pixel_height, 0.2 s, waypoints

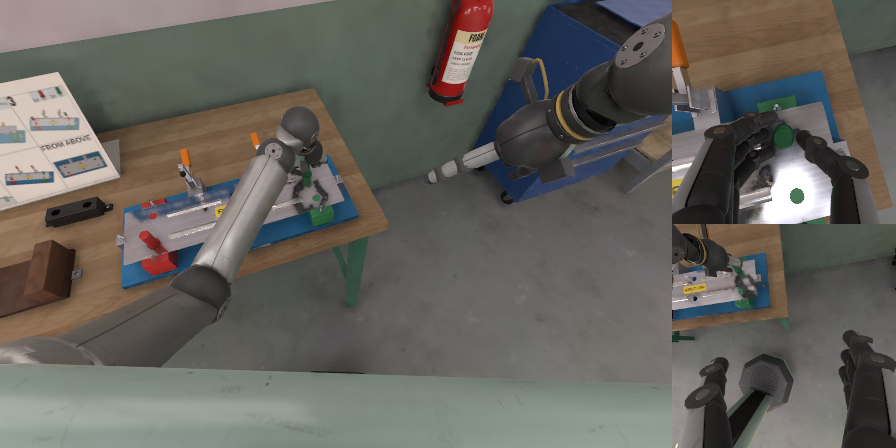R 218 339 322, -22 90 37, 94 10 32, 126, tips 0 -75 145, 23 74 147, 0 74 147, -23 74 147. L -84 591 577, -5 89 44, 100 3 6, 30, tips 0 23 145, 23 -16 146, 0 -25 148, -23 -16 146. Base. Camera 704, 0 84 54, 100 0 0

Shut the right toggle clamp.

R474167365500500500500 L303154148501500501515t500508500i500487501m500494499r500488501 B500499500
